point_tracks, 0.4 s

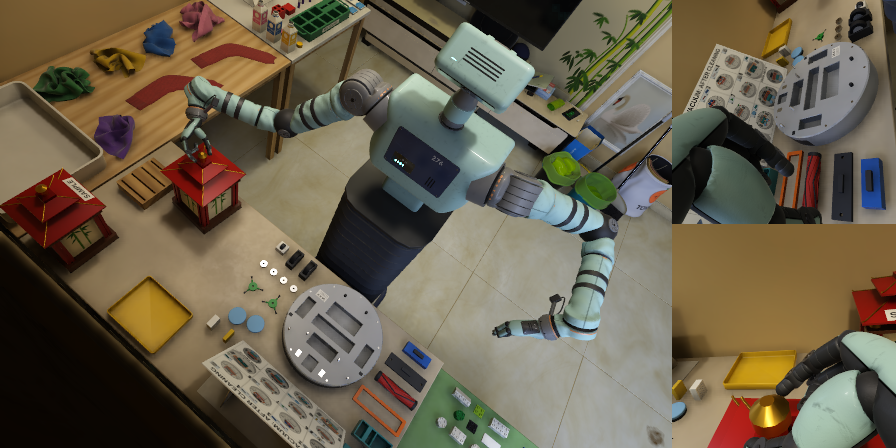R -418 -212 1229, 40 87 29, -73 50 -47, 24, tips 12 14 104, 13 64 105, 6 36 62. L 465 306 1108, -23 48 85, 97 8 22, 18, tips 13 -18 104, 13 -60 106, 5 -37 63. Base. Camera 1320, 22 -48 -85
0: (180.6, 118.2, 1.194)
1: (206.8, 151.8, 1.239)
2: (194.1, 157.7, 1.219)
3: (0.012, 0.014, 0.104)
4: (0.013, 0.064, 0.105)
5: (0.006, 0.036, 0.062)
10: (529.0, 320.8, 1.006)
11: (507.3, 332.4, 1.112)
12: (495.3, 332.2, 1.104)
13: (0.013, -0.018, 0.104)
14: (0.013, -0.060, 0.106)
15: (0.005, -0.037, 0.063)
base: (0.000, 0.000, 0.000)

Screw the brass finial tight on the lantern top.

0: (173.7, 121.2, 1.182)
1: (205.1, 150.6, 1.240)
2: (194.6, 158.5, 1.217)
3: (0.013, 0.014, 0.104)
10: (528.7, 321.2, 1.006)
11: (507.1, 332.8, 1.112)
12: (495.1, 332.6, 1.103)
13: (0.013, -0.018, 0.105)
14: (0.013, -0.061, 0.106)
